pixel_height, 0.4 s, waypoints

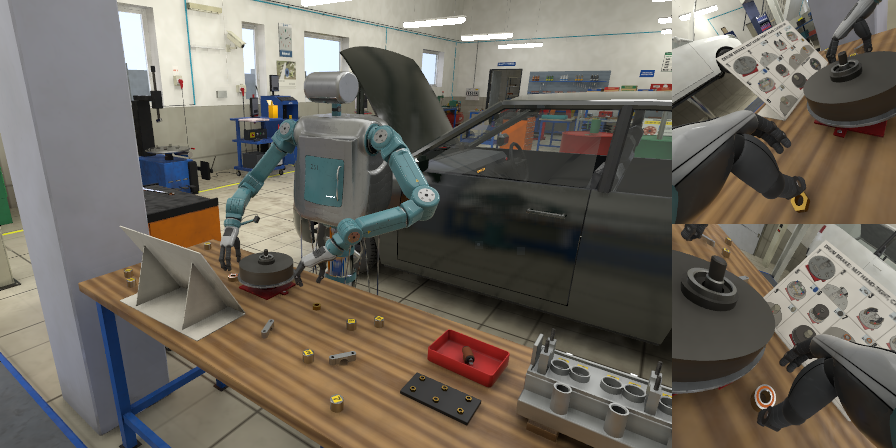R -390 645 1490, 8 100 -5, -27 -2 -96, 70, tips 15 5 125, 24 90 126, 7 90 125. L -85 619 1287, -15 97 19, 93 7 37, 47, tips 15 -16 124, 24 -77 125, 6 -79 125. Base. Camera 715, 0 31 95, 100 -1 0

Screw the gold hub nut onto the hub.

R231264060505494510490t500504500i500496500m500495500 L315292059479524488497t500499500i500502500m500501500 B500500500
